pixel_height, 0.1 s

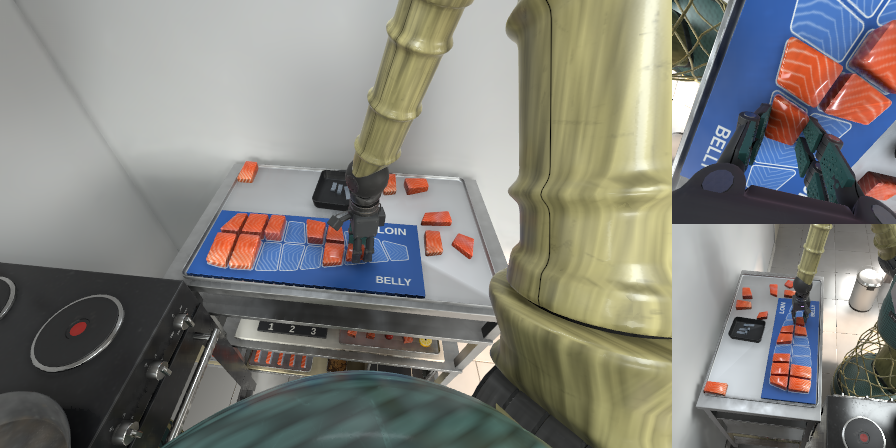R 62 571 458, 0 100 0, -12 0 99, 43. Base. Head -23 46. Camera 617, 0 72 69, 100 0 0

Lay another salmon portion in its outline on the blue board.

R359250039500500500496 B500500500 E499500
